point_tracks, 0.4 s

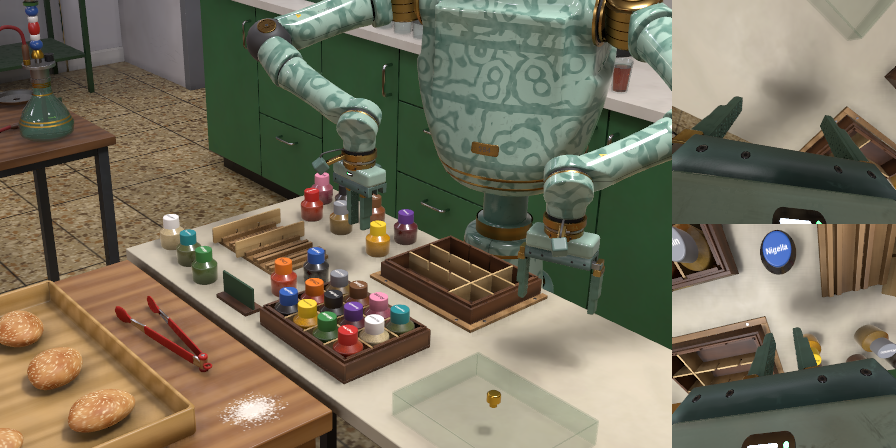R 47 -7 1981, 1 91 42, -62 -32 72, 26. L 373 124 1667, 0 91 41, -86 -20 46, 110. Base. Camera 916, 0 -91 -41
0: (358.3, 163.8, 1.931)
1: (365.6, 223.3, 1.964)
2: (351.1, 216.1, 1.997)
10: (562.5, 231.8, 1.617)
11: (519.5, 287.3, 1.697)
12: (594.0, 305.6, 1.637)
base: (0.000, 0.000, 0.000)

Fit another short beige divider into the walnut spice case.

0: (312.8, 156.0, 1.974)
1: (320.7, 214.4, 2.007)
2: (307.2, 207.4, 2.040)
10: (562.6, 231.7, 1.618)
11: (519.5, 287.3, 1.697)
12: (594.1, 305.5, 1.637)
